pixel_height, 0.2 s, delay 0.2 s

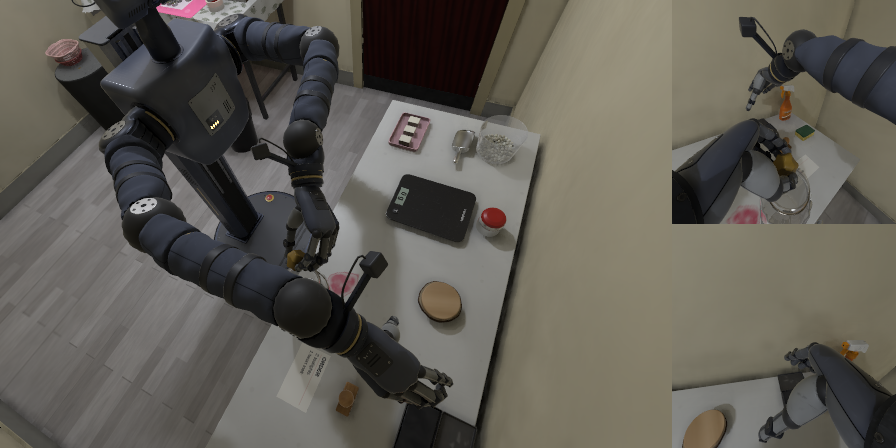R 82 549 72, 45 86 22, 57 -9 -82, 96, tips 15 -12 123, 21 105 124, 4 106 126, -13 107 122, -27 101 104. L -122 545 236, -44 71 -55, -69 13 72, 26, tips 15 -24 124, 21 -64 125, 3 -66 125, -12 -58 122, -28 -60 109. Camera 800, -8 87 49, 100 9 0

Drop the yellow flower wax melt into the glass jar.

R417350251t500500500i500500500m500500500r500499500l499502499 L294275215499500500485t501483496i499511497m500505498l500499500
